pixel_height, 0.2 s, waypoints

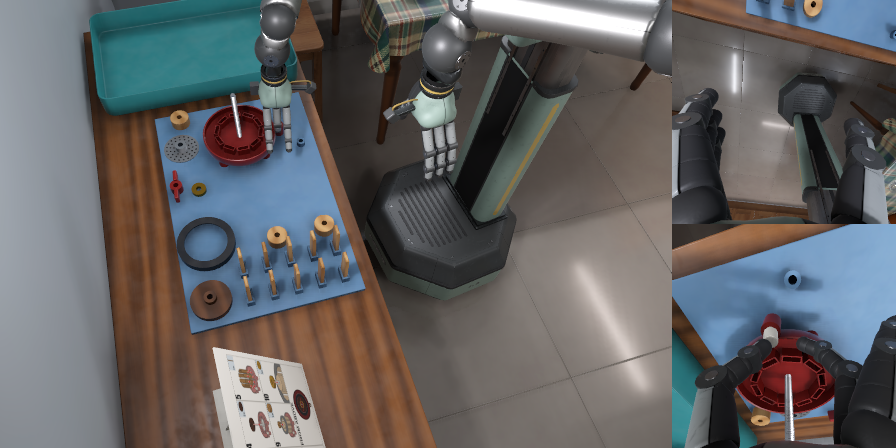R -104 1086 918, -1 100 1, 11 1 -99, 26, tips 0 -22 144, 23 99 133, 0 21 146, -23 99 133. L 197 836 664, 0 100 0, -40 0 91, 126, tips 0 76 145, 23 -74 147, 0 -74 147, -23 -74 147. Base. Camera 1183, 4 87 49, 100 -4 0

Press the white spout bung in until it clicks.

R277124078499500499501t500499501i500504496m500499500r500504496 L419140347500500500500 B500500500
